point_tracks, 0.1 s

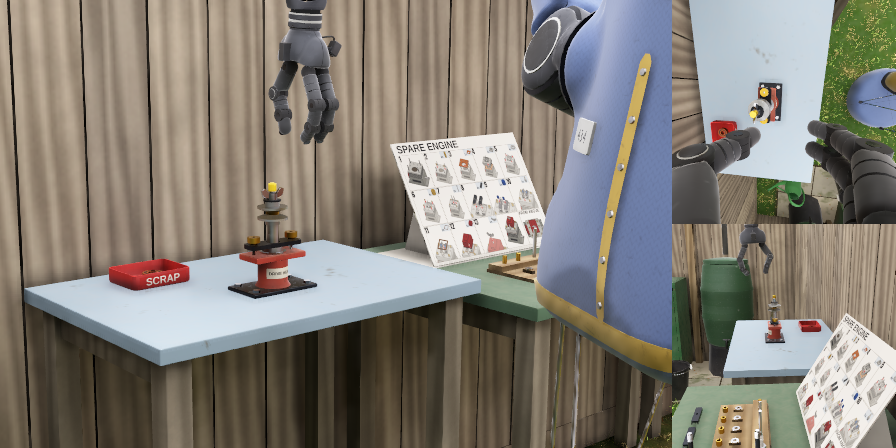R -67 -175 1986, -6 97 25, 63 23 -74, 60, tips 0 -42 176, 15 40 178, -15 40 178. Base. Camera 1322, 1 -98 -19
0: (301.9, 60.0, 1.956)
1: (285.0, 123.0, 2.015)
2: (311.8, 130.2, 1.956)
3: (0.000, -0.042, 0.176)
4: (0.015, 0.040, 0.178)
5: (-0.015, 0.040, 0.178)
base: (0.000, 0.000, 0.000)

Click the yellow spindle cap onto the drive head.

0: (301.1, 56.0, 1.954)
1: (287.1, 121.2, 2.008)
2: (314.3, 125.4, 1.948)
3: (0.000, -0.043, 0.177)
